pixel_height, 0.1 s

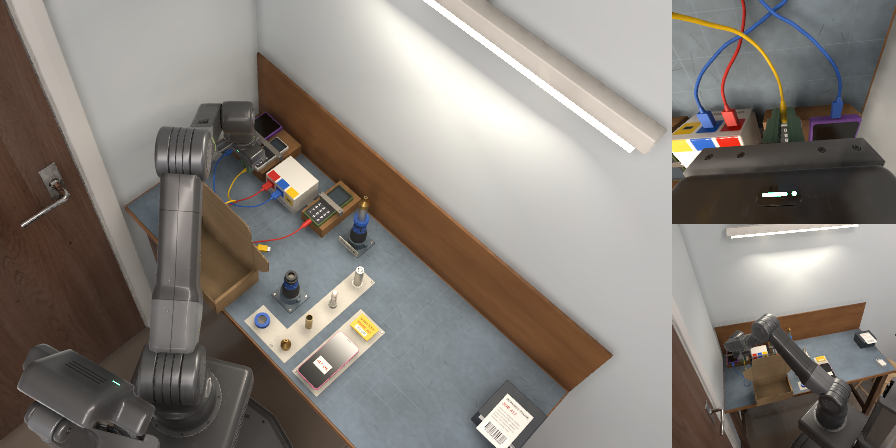R -126 1585 1085, 5 100 5, -70 0 71, 8. Base. Camera 1644, 6 86 50, 100 -7 0

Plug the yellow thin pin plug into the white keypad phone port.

R248164059503500498492 B500500500
